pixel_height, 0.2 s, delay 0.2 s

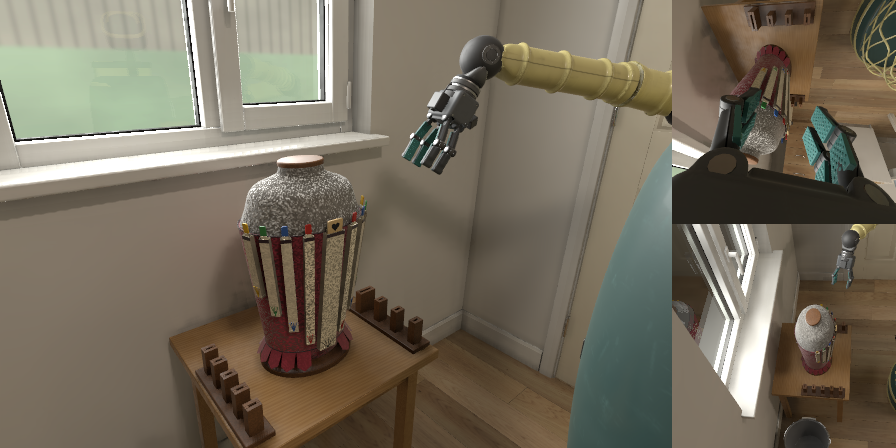R 184 173 850, -48 86 -18, 33 -1 -94, 67. Base. Camera 627, 0 35 94, 100 0 0

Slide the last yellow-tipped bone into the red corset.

done
